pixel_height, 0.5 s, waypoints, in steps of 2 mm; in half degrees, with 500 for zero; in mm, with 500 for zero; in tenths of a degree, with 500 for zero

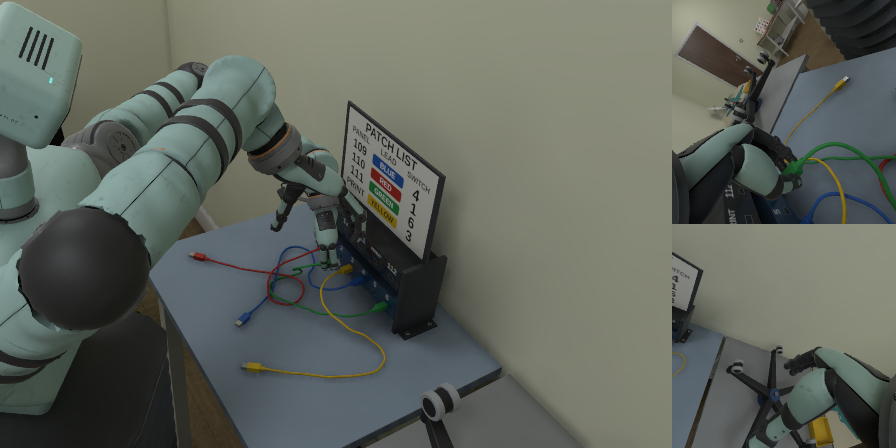R 14 515 664, 0 100 0, 100 0 -4, 81, tips 13 -10 103, 18 89 104, 3 90 105. L 51 906 1054, 15 99 3, -22 0 98, 10, tips 12 -26 104, 21 -48 105, 4 -48 105. Base. Camera 1824, 5 61 79, 100 -8 0

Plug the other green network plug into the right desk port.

R316227654500500500500 L341248460501461496490t502480493i497511496m500508497 B500500500
